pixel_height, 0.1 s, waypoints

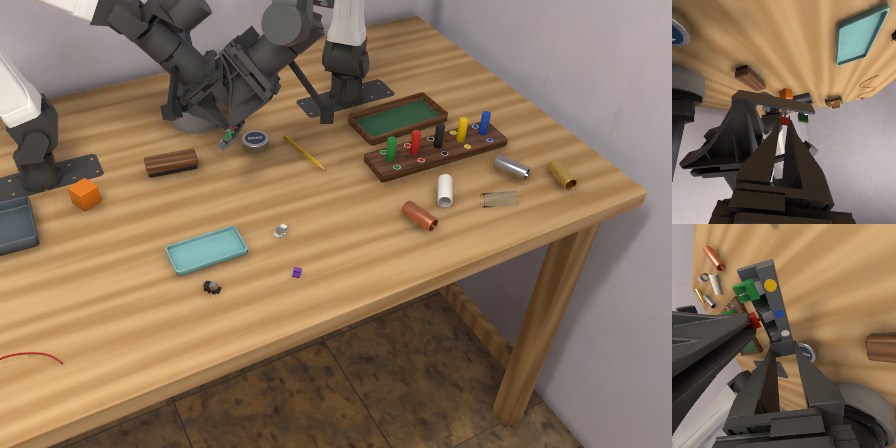R -152 648 935, 63 77 5, -76 63 -12, 25. L -140 611 890, -76 63 -14, -6 -29 -96, 11. Camera 756, 2 68 73, 100 -3 0

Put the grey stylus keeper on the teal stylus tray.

R232121108500500501490 L235120142501500500491
